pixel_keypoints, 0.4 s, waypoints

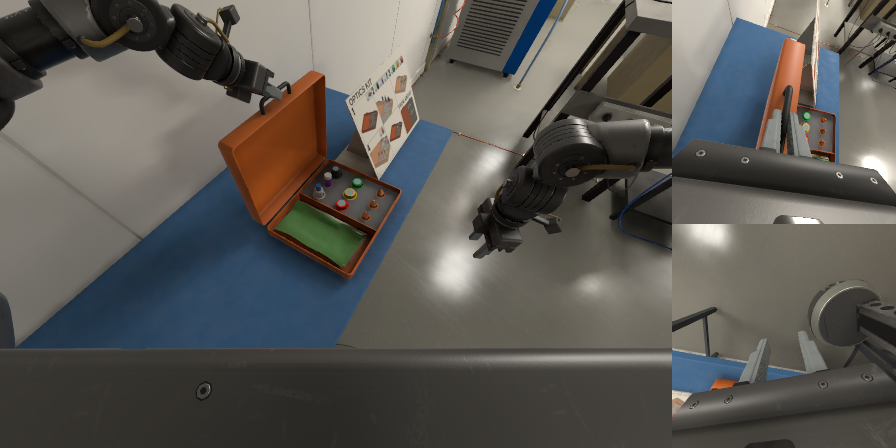R 349 53 620, 0 54 84, -9 84 -54, 40. L -143 -301 576, 41 -11 91, 85 40 -34, 10. Base. Head 0 57. Camera 693, 0 -54 -84

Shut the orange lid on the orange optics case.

R666490499 L418282472458317480451314475
